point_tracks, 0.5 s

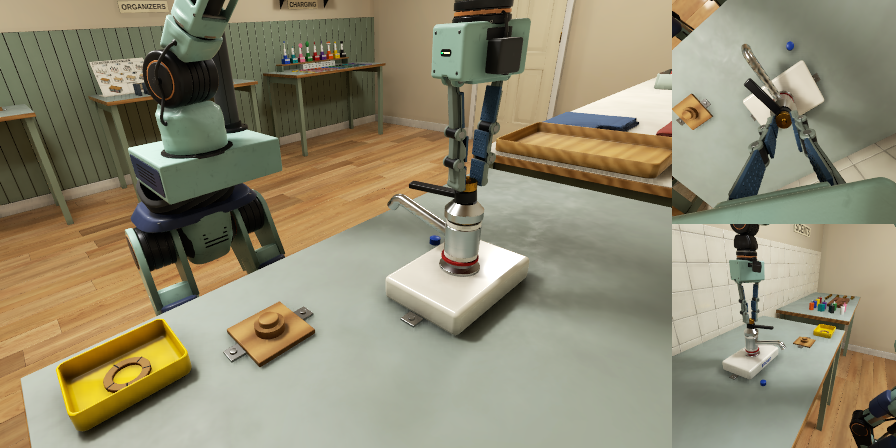R 180 -71 532, 7 89 44, 92 -23 33, 24. Base. Camera 374, -6 -90 -44
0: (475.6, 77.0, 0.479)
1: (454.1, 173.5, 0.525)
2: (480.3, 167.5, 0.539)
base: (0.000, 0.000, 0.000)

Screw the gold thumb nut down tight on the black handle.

0: (474.3, 77.8, 0.481)
1: (454.3, 169.0, 0.544)
2: (479.4, 173.2, 0.523)
